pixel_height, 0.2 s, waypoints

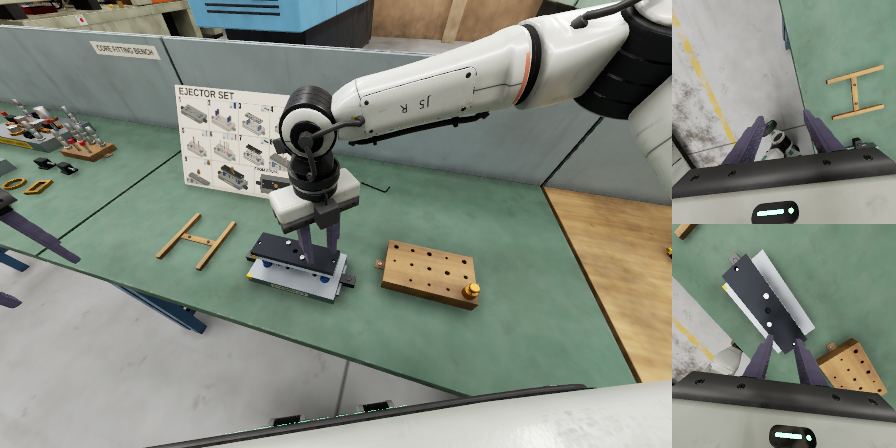R -31 374 255, -1 100 1, 87 0 49, 40. L -474 325 173, 0 100 0, 39 0 92, 72. Base. Head -7 49. Camera 496, 0 75 66, 100 0 0

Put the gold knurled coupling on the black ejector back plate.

R346253125500469499500 L038275171500500500500 B500500500
